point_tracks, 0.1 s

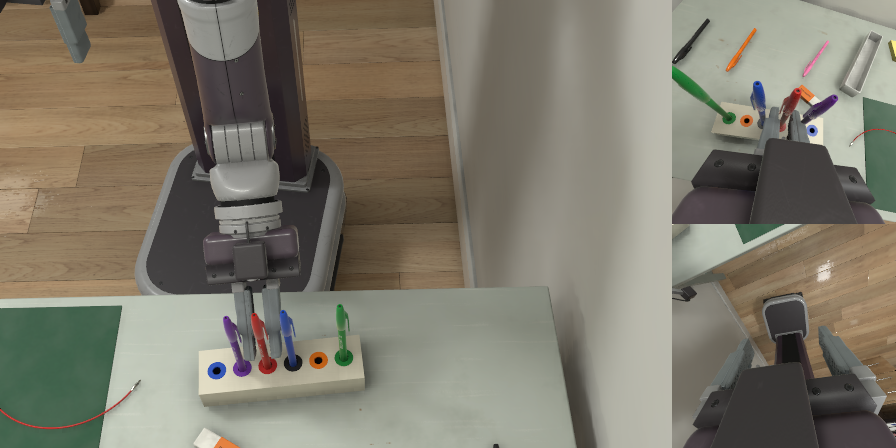R -321 -193 848, 4 56 83, -99 -11 12, 94. L -77 128 847, 9 99 10, -100 10 -2, 16. Camera 847, -4 -56 -83
0: (-13.7, -55.5, 0.748)
1: (82.5, 45.3, 0.841)
2: (-18.8, 36.3, 0.855)
10: (249.9, 232.1, 0.835)
11: (244.7, 346.2, 0.846)
12: (278.8, 342.9, 0.847)

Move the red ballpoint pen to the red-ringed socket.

0: (-13.8, -55.3, 0.749)
1: (82.5, 45.5, 0.841)
2: (-18.8, 36.5, 0.855)
10: (250.4, 232.0, 0.836)
11: (245.1, 346.1, 0.847)
12: (279.2, 342.7, 0.847)
